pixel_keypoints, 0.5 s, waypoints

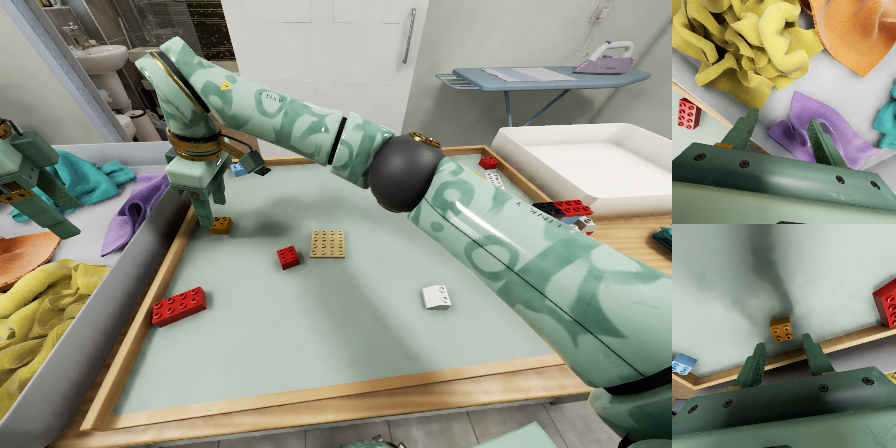R -230 -29 419, -23 67 70, -2 72 -69, 50. L -410 -14 340, 0 69 72, -62 -57 54, 69. Base. Head -14 46. Camera 351, 0 -69 -72

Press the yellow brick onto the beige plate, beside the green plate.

R367398519385463514370501516 L144371499 B500500500
